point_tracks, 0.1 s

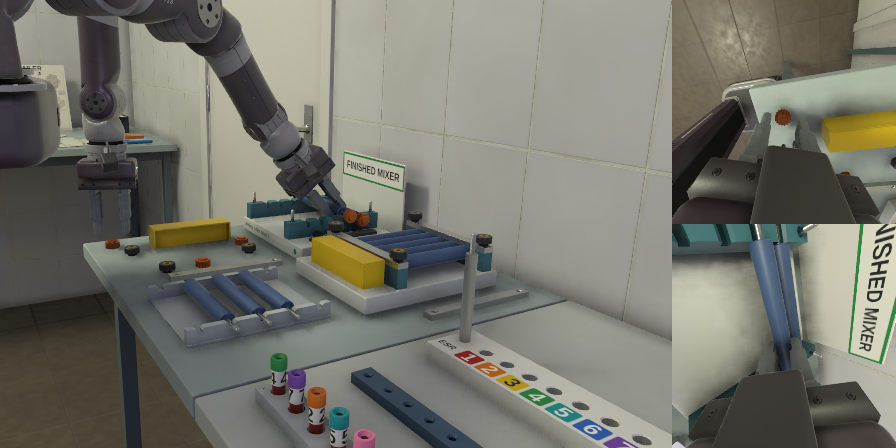R -5 -31 1189, 53 67 52, 67 -71 23, 21. L -405 5 1119, -2 97 25, 98 -3 20, 36. Base. Camera 339, 3 -97 -25
0: (297.1, 161.7, 1.126)
1: (325.0, 214.3, 1.184)
2: (339.2, 199.5, 1.193)
10: (106.4, 159.9, 1.089)
11: (127.4, 225.4, 1.124)
12: (94.6, 226.4, 1.113)
base: (0.000, 0.000, 0.000)

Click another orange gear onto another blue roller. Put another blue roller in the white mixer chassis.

0: (297.2, 164.6, 1.128)
1: (328.7, 213.1, 1.188)
2: (335.7, 205.8, 1.193)
